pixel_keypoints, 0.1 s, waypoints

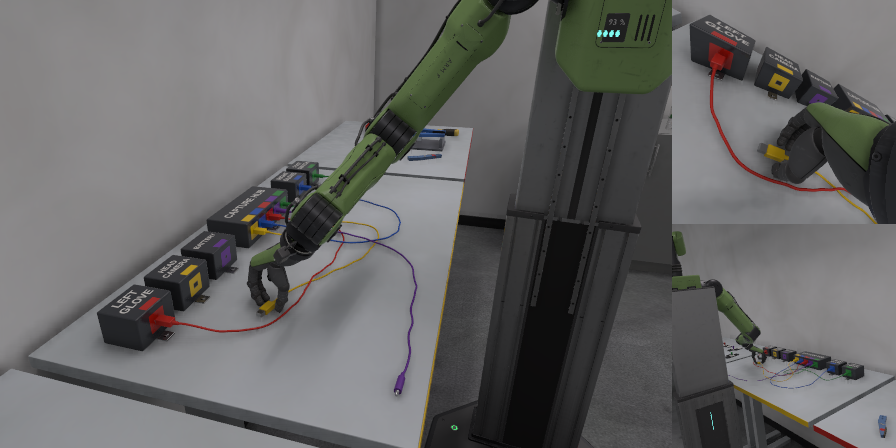R -125 148 895, -2 92 39, -78 -26 57, 28, tips 15 25 124, 24 68 125, 6 69 125, -10 41 66. Base. Camera 517, -1 -91 -41

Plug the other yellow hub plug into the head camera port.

R432530501440618506428609497t500506500i500492500m500493500r500500500 B500500500
